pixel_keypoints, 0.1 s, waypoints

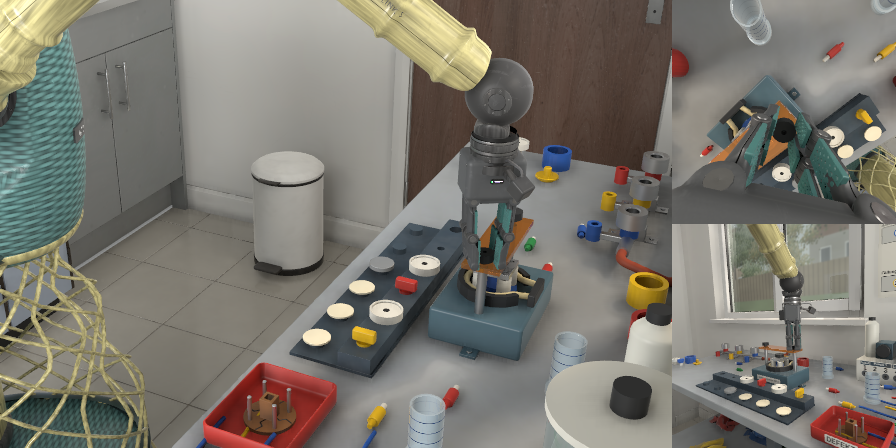R 208 37 1257, -1 89 45, -100 4 -9, 24. Camera 747, 1 -90 -45

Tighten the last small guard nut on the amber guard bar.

R654419501660538497633535504
